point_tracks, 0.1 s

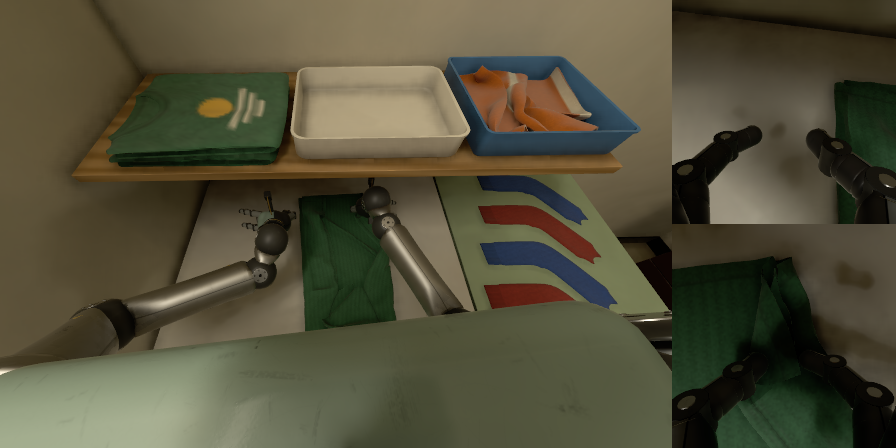R 110 -50 861, 1 6 100, 100 -3 0, 24, tips 0 -22 145, 23 103 129, 0 20 147, -23 103 129. L -195 -33 763, -19 -30 93, 98 -11 16, 34, tips 0 27 145, 23 -103 129, 0 -25 146, -23 -102 129. Base. Head -6 59. Camera 1486, 0 -52 -86
0: (369.3, 204.9, 0.741)
1: (358.8, 209.5, 0.861)
2: (370.6, 209.2, 0.861)
3: (0.000, -0.022, 0.145)
4: (0.023, 0.103, 0.129)
5: (0.000, 0.020, 0.147)
6: (-0.023, 0.103, 0.129)
10: (273.6, 224.2, 0.651)
11: (284.0, 212.0, 0.767)
12: (267.1, 213.8, 0.759)
13: (0.000, 0.027, 0.145)
14: (0.023, -0.103, 0.129)
15: (0.000, -0.025, 0.146)
16: (-0.023, -0.102, 0.129)
base: (0.000, 0.000, 0.000)
head: (-0.110, 1.026)

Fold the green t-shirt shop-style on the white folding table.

0: (369.5, 204.9, 0.741)
1: (360.6, 209.6, 0.861)
2: (369.9, 209.3, 0.861)
3: (0.000, -0.017, 0.145)
5: (0.000, 0.014, 0.147)
10: (273.7, 224.1, 0.651)
11: (284.0, 212.0, 0.767)
12: (267.1, 213.8, 0.758)
16: (-0.023, -0.103, 0.129)
